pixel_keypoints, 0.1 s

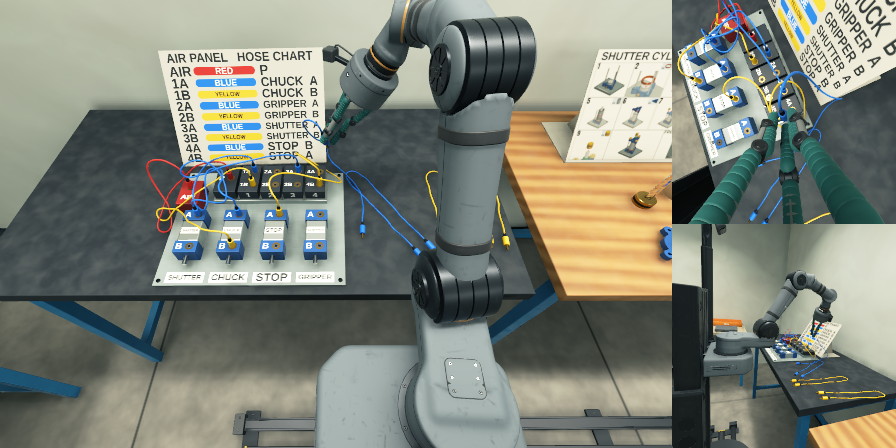R -17 -205 754, -48 43 76, -26 -90 35, 16. Base. Head 0 55. Camera 689, 0 -57 -82

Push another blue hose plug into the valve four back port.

R520331575489384554486374544 B500500500
